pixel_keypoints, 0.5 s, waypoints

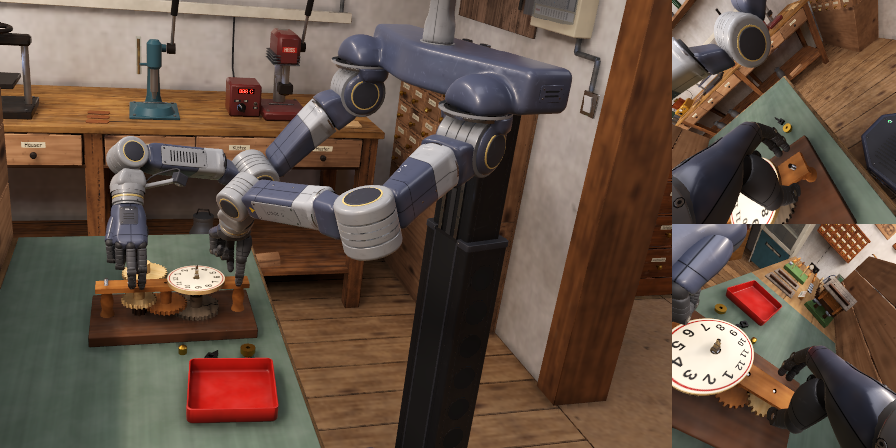R -390 100 1411, -9 92 38, 25 39 -89, 48, tips 15 16 125, 24 78 126, 6 78 125, -10 40 66, -21 39 59. L -201 98 1463, -9 92 38, 25 39 -89, 48, tips 15 -16 124, 24 -78 125, 6 -78 126, -10 -40 66, -21 -39 60. Base. Camera 777, 9 -92 -38

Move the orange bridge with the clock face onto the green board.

R301500503301577494301590513t500511500i500489500m500490500r500500499l500500500 L403499503402585512400572495t500491500i500510500m500510500r500500500l500500500 B500500500
